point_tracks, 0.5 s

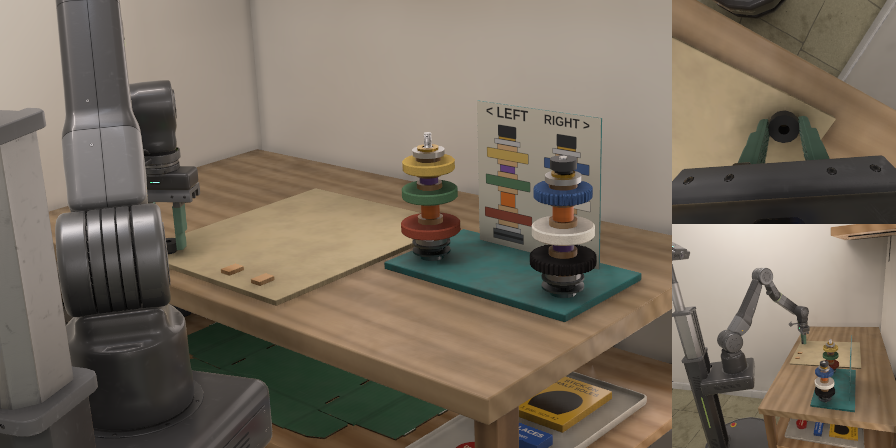R -272 28 1812, 6 95 32, -97 -2 23, 34. Base. Camera 617, -6 -95 -32
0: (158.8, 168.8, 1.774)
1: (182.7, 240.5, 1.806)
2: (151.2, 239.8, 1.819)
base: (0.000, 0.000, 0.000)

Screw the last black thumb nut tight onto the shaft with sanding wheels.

0: (194.2, 124.0, 1.734)
1: (215.6, 197.4, 1.770)
2: (188.2, 198.1, 1.775)
